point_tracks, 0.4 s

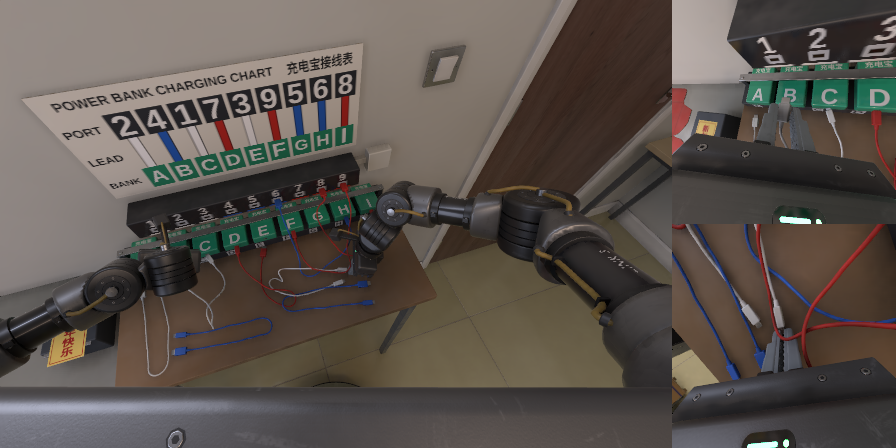R 47 124 827, -24 54 81, 2 -83 56, 3. L -391 73 707, -50 -4 86, 86 4 51, 18. Base. Head 0 56. Camera 771, 0 -56 -83
0: (366.3, 247.4, 0.730)
1: (352.1, 272.2, 0.820)
2: (351.9, 264.4, 0.833)
10: (169.5, 261.9, 0.604)
11: (177.1, 254.3, 0.717)
12: (158.6, 254.4, 0.698)
base: (0.000, 0.000, 0.000)
head: (0.001, 0.978)

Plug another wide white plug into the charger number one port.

0: (366.3, 247.5, 0.731)
1: (352.1, 271.7, 0.822)
2: (352.0, 265.0, 0.833)
10: (169.7, 261.8, 0.604)
11: (175.2, 254.2, 0.715)
12: (160.8, 254.3, 0.700)
